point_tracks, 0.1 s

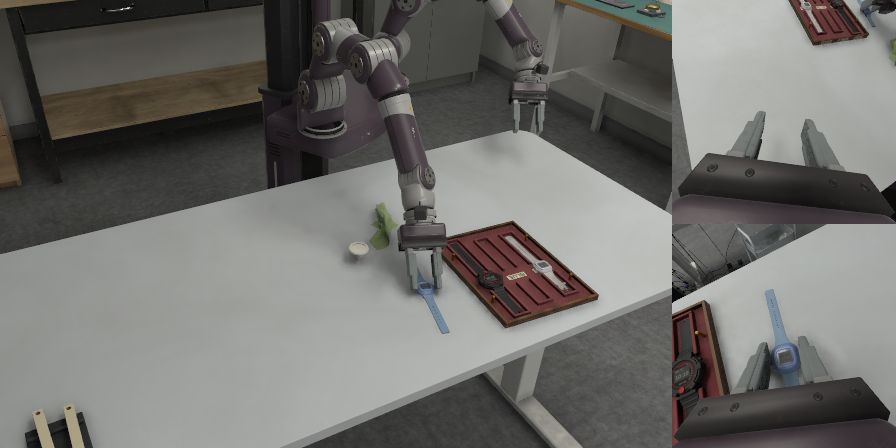R 185 123 1339, 6 98 -21, -100 4 -8, 40. L 516 -258 1746, -6 98 -19, -100 -5 5, 52. Base. Camera 869, 1 -83 -56
0: (419.9, 225.9, 1.364)
1: (439.1, 282.0, 1.341)
2: (410.6, 283.5, 1.336)
10: (526.9, 85.0, 1.768)
11: (513.2, 126.4, 1.748)
12: (540.2, 127.6, 1.744)
base: (0.000, 0.000, 0.000)

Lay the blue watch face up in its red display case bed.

0: (419.9, 225.9, 1.364)
1: (438.6, 282.1, 1.341)
2: (411.1, 283.4, 1.336)
10: (527.0, 85.1, 1.768)
11: (513.3, 126.5, 1.748)
12: (540.2, 127.6, 1.744)
